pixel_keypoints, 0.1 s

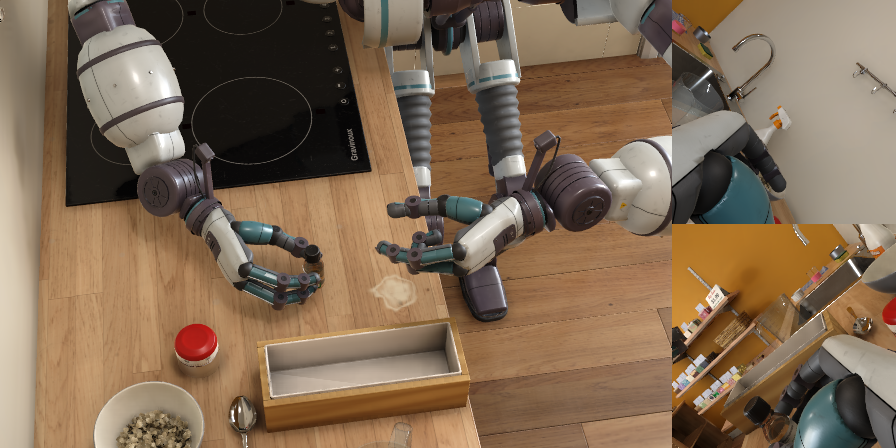R -42 65 1677, 97 19 14, -7 79 -61, 25, tips 22 37 153, 29 82 154, 5 83 154. L 80 8 1506, -96 -11 26, 25 -76 60, 26, tips 21 -26 154, 22 -91 154, 9 -54 93. Camera 1418, -2 -62 -78

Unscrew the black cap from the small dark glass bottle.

R396524481477535478475561483t502520494i500486496m500493498 L646522500562486501554529499i500500500m500500500
